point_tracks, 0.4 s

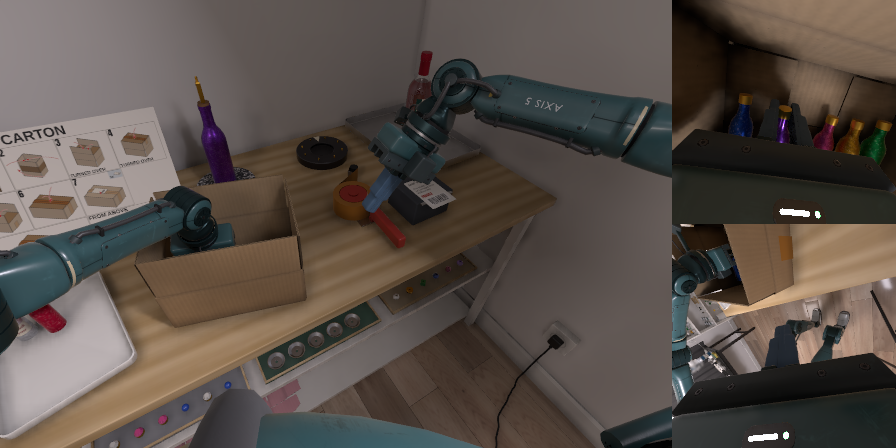R 58 -34 541, -53 74 42, 77 21 60, 0. L -263 90 720, -7 56 83, 97 -16 19, 15. Base. Head -15 44. Camera 1336, 0 -72 -69
0: (416.8, 140.9, 0.490)
1: (366.2, 200.7, 0.534)
2: (374.8, 203.7, 0.547)
10: (200.2, 235.2, 0.620)
11: (223.4, 262.6, 0.723)
12: (206.7, 265.5, 0.716)
base: (0.000, 0.000, 0.000)
head: (-0.262, 0.767)

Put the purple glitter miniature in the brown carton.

0: (416.6, 140.9, 0.490)
1: (366.0, 200.8, 0.535)
2: (374.6, 203.8, 0.547)
10: (196.7, 236.3, 0.620)
11: (216.8, 263.9, 0.721)
12: (207.3, 265.5, 0.718)
